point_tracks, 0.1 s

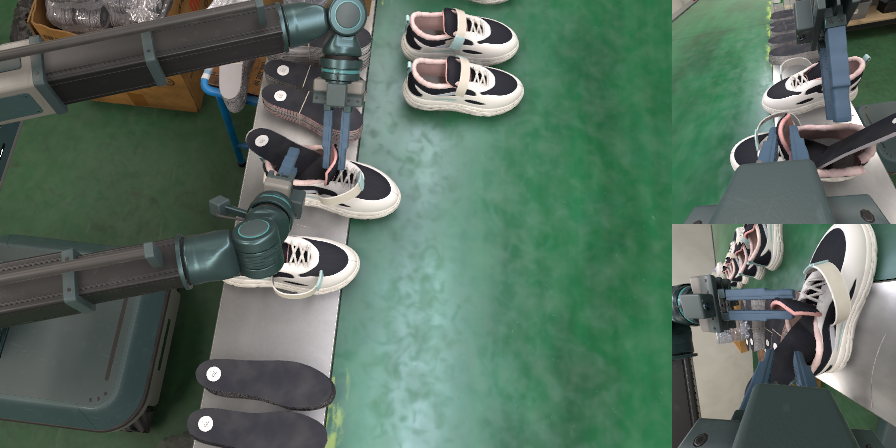R -74 -102 1052, 14 -57 81, -14 80 58, 26. L -3 -106 1068, -7 95 32, -99 -11 10, 14. Camera 1087, 0 -35 -94
0: (275.7, 200.7, 0.954)
1: (292.3, 150.5, 1.039)
2: (289.6, 174.0, 1.065)
10: (338.2, 89.5, 1.030)
11: (323.3, 159.9, 1.070)
12: (343.1, 161.8, 1.067)

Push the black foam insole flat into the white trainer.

0: (277.8, 200.9, 0.953)
1: (292.1, 148.4, 1.036)
2: (285.4, 174.7, 1.066)
10: (338.2, 89.4, 1.030)
11: (324.6, 159.9, 1.069)
12: (341.8, 161.6, 1.067)
